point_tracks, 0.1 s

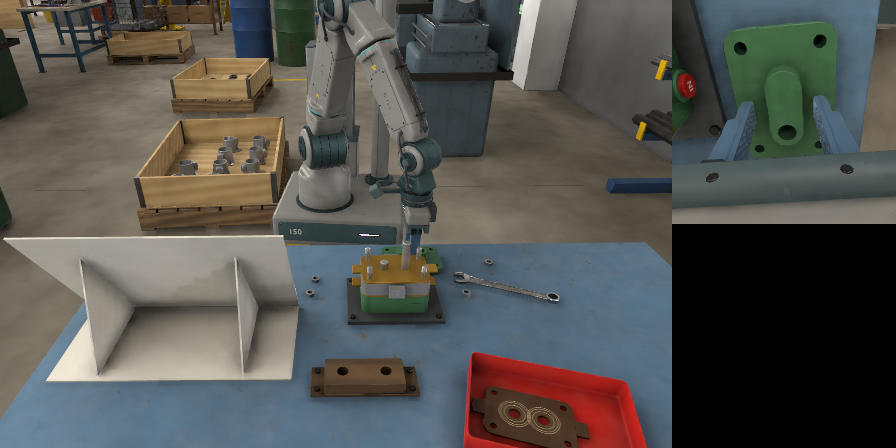R 172 56 1069, 0 86 50, 0 -50 86, 50. Base. Camera 635, -1 -86 -51
0: (414.7, 200.9, 1.008)
1: (412.6, 256.2, 1.039)
2: (408.4, 239.3, 1.099)
base: (0.000, 0.000, 0.000)

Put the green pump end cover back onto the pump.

0: (414.3, 204.2, 1.013)
1: (412.3, 259.3, 1.043)
2: (408.0, 242.3, 1.104)
